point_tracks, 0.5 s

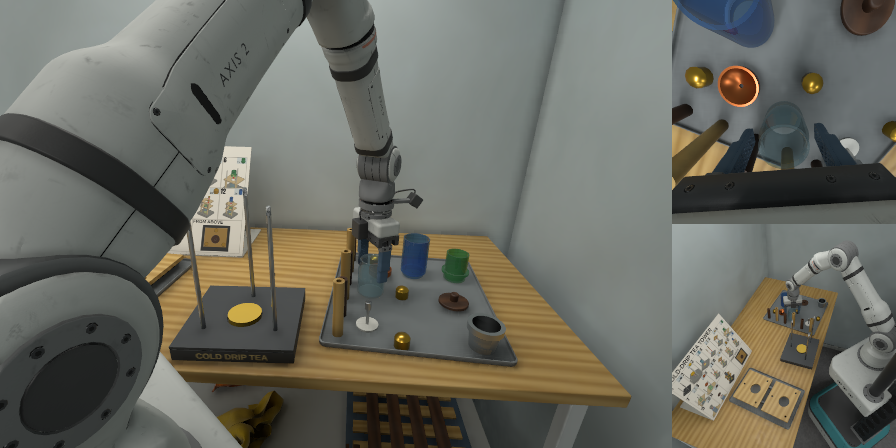R 77 93 724, -2 93 37, 40 34 -85, 72. Base. Camera 414, 2 -93 -37
0: (374.6, 213.6, 0.680)
1: (361.0, 257.2, 0.764)
2: (382.3, 277.0, 0.685)
base: (0.000, 0.000, 0.000)

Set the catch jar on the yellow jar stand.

0: (374.6, 213.5, 0.680)
1: (365.8, 261.4, 0.745)
2: (376.8, 271.7, 0.704)
